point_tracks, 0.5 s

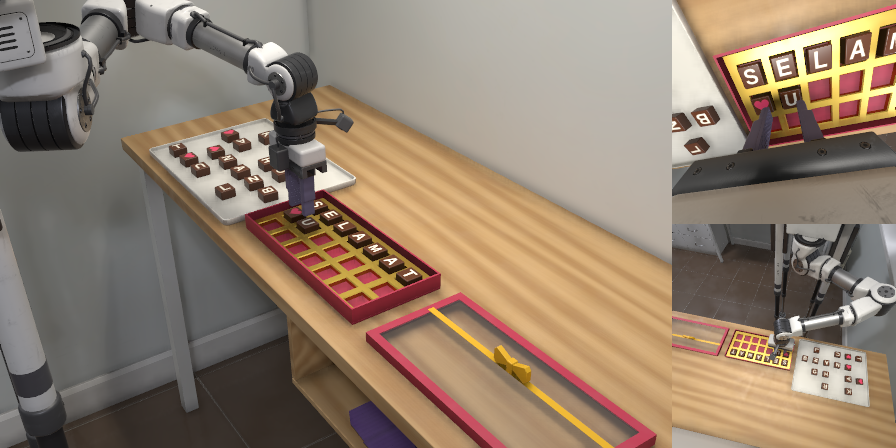R -59 -36 1378, 5 87 49, 53 40 -75, 35. Base. Camera 706, -4 -87 -50
0: (295.2, 137.0, 1.319)
1: (292.5, 195.9, 1.399)
2: (308.5, 208.2, 1.357)
base: (0.000, 0.000, 0.000)

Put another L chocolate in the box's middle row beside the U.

0: (239.0, 113.0, 1.394)
1: (238.4, 169.5, 1.476)
2: (254.2, 181.7, 1.430)
